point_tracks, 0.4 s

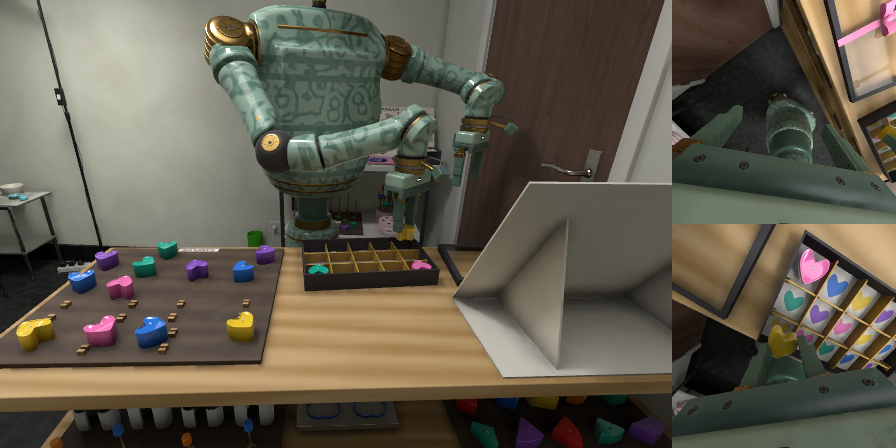R 153 0 782, -3 93 37, -69 25 -68, 38. L 346 -123 925, -3 93 37, -66 26 -71, 110. Base. Camera 366, 2 -93 -37
0: (408.6, 170.3, 0.738)
1: (409.9, 219.8, 0.802)
2: (395.7, 226.2, 0.763)
10: (473.0, 130.3, 0.881)
11: (454.9, 180.9, 0.879)
12: (474.2, 172.8, 0.971)
base: (0.000, 0.000, 0.000)

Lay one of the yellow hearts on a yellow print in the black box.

0: (409.1, 171.3, 0.739)
1: (410.3, 220.6, 0.802)
2: (396.8, 227.0, 0.764)
10: (472.9, 130.3, 0.881)
11: (454.8, 180.8, 0.879)
12: (474.1, 172.8, 0.971)
